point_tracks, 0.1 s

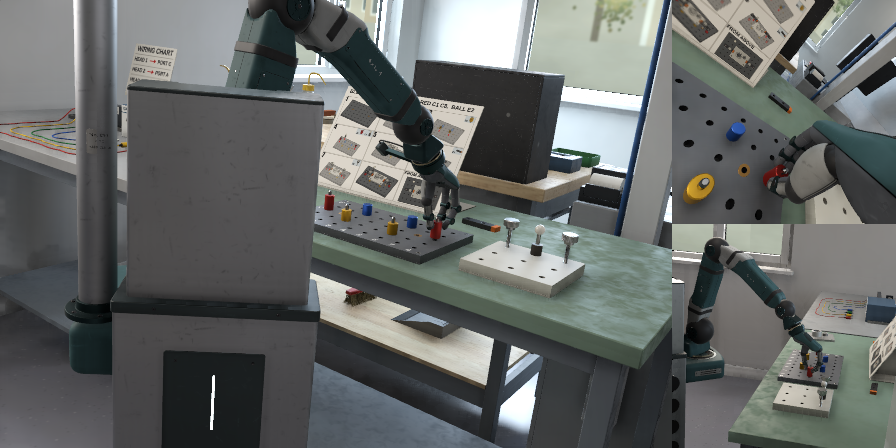R 205 -4 1395, -8 96 28, 79 -11 60, 14, tips 15 33 125, 22 62 125, 4 62 125. Base. Camera 1272, 9 -96 -28
0: (442.4, 163.9, 1.361)
1: (429.0, 222.1, 1.384)
2: (440.6, 220.3, 1.405)
3: (0.015, 0.033, 0.125)
4: (0.022, 0.062, 0.125)
5: (0.004, 0.062, 0.125)
base: (0.000, 0.000, 0.000)

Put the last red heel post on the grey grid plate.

0: (442.1, 166.4, 1.362)
1: (431.1, 224.1, 1.390)
2: (438.0, 223.0, 1.402)
3: (0.016, 0.048, 0.119)
4: (0.021, 0.052, 0.122)
5: (0.004, 0.057, 0.123)
